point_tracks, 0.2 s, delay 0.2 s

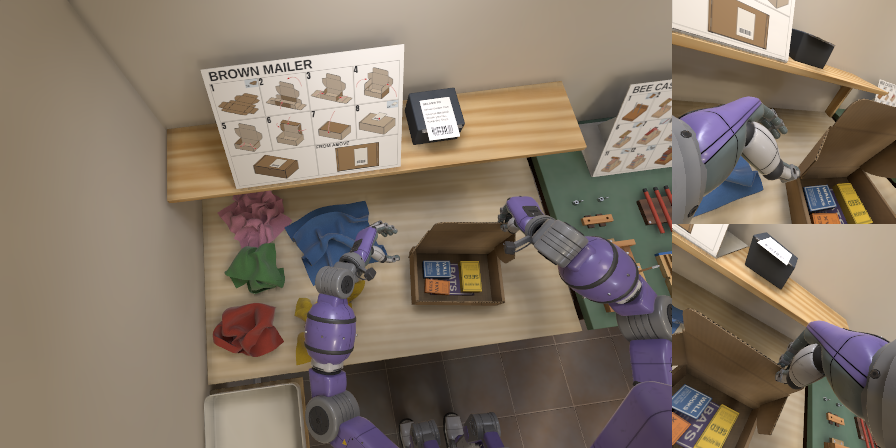R 407 0 974, 1 32 95, -1 -95 32, 0, tips 15 41 124, 21 53 125, 3 54 125, -12 53 121. L 151 53 1055, 79 12 60, 10 94 -32, 56, tips 15 -11 125, 21 -82 126, 4 -82 126, -13 -82 122. Base. Camera 1216, -1 -32 -95
0: (524.9, 205.1, 0.861)
1: (503.8, 226.8, 0.971)
2: (502.6, 219.0, 0.978)
3: (0.015, 0.041, 0.124)
4: (0.021, 0.053, 0.125)
5: (0.003, 0.054, 0.125)
6: (-0.012, 0.053, 0.121)
10: (357.8, 238.8, 0.983)
11: (394.6, 257.4, 1.043)
12: (390.4, 229.6, 1.067)
13: (0.015, -0.011, 0.125)
14: (0.021, -0.082, 0.126)
15: (0.004, -0.082, 0.126)
16: (-0.013, -0.082, 0.122)
base: (0.000, 0.000, 0.000)

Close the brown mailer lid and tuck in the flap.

0: (524.9, 205.0, 0.860)
1: (503.8, 226.8, 0.971)
2: (502.6, 218.9, 0.977)
3: (0.017, 0.061, 0.116)
4: (0.020, 0.042, 0.121)
5: (0.004, 0.048, 0.122)
6: (-0.013, 0.051, 0.121)
10: (371.3, 225.2, 1.005)
11: (406.4, 246.6, 1.060)
12: (405.0, 221.0, 1.083)
13: (0.015, -0.013, 0.125)
14: (0.021, -0.080, 0.125)
15: (0.004, -0.080, 0.125)
16: (-0.013, -0.080, 0.122)
